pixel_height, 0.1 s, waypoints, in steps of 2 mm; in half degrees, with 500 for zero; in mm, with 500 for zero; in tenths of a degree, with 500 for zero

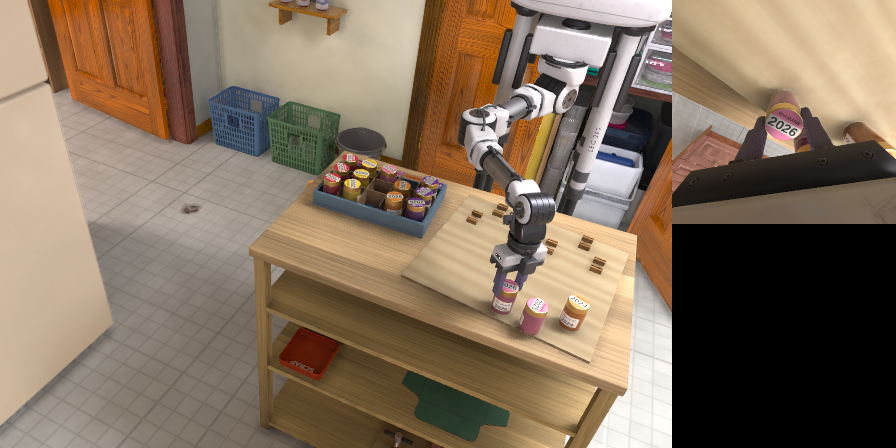R 448 865 929, 0 100 0, 94 0 35, 47. Base. Camera 1783, 4 60 80, 100 -6 0

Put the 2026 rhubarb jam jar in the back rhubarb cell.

R507286460500500500490 B500500500
